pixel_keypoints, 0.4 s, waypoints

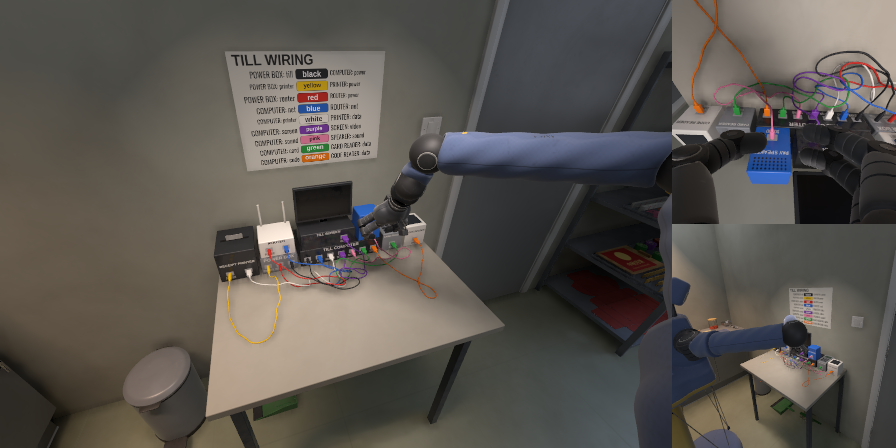R 143 28 909, -17 48 86, -95 14 -26, 39, tips 0 -31 159, 15 30 160, -15 30 160. Base. Head -17 32. Camera 1501, 0 -84 -54

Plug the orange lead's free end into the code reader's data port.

R522494427522510446502516443t500495500i500505501m500505501 B500500500
